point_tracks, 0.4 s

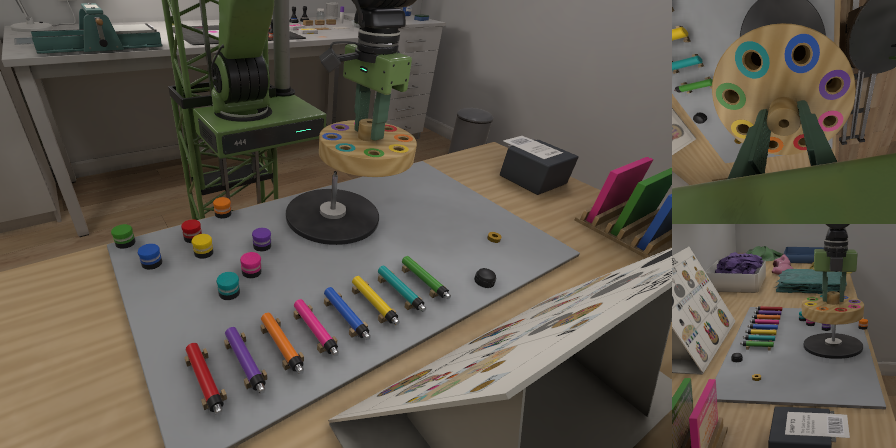R 57 -157 706, -5 82 57, -58 -49 65, 35. Base. Camera 442, 6 -82 -57
0: (375.1, 62.2, 0.638)
1: (377.6, 139.1, 0.689)
2: (358.0, 128.4, 0.724)
base: (0.000, 0.000, 0.000)

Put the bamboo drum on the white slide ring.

0: (356.6, 61.6, 0.625)
1: (354.9, 136.2, 0.688)
2: (345.4, 132.9, 0.698)
